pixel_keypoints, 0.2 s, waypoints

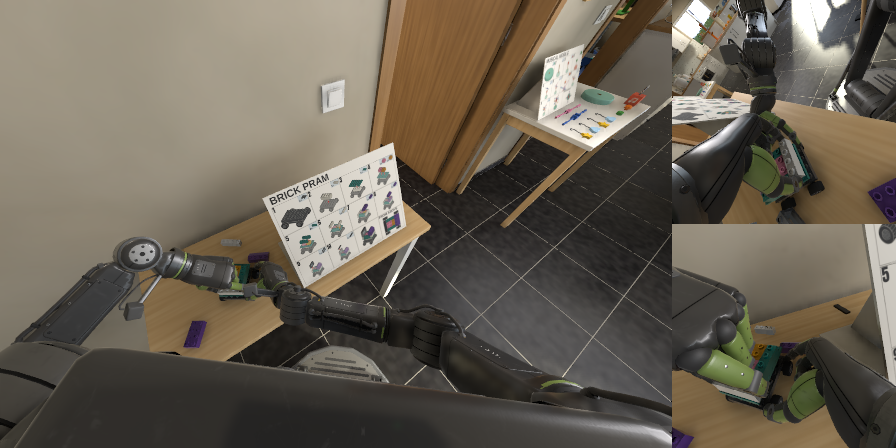R -244 172 658, -73 41 55, -2 -81 59, 50, tips 17 4 124, 16 94 126, 7 44 66, -10 41 59, -22 40 54. L -282 173 594, -1 52 86, -100 -1 0, 39, tips 16 -10 125, 15 -83 125, 6 -45 62, -10 -43 56, -22 -42 51. Base. Camera 1425, 0 -59 -80

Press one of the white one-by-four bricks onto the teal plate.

R440569506415601513419574499t498506500i500492501r500501499l500500499 L370574503384595502400596502t499467493i503532493m500500501r500500500l500500500 B500500500
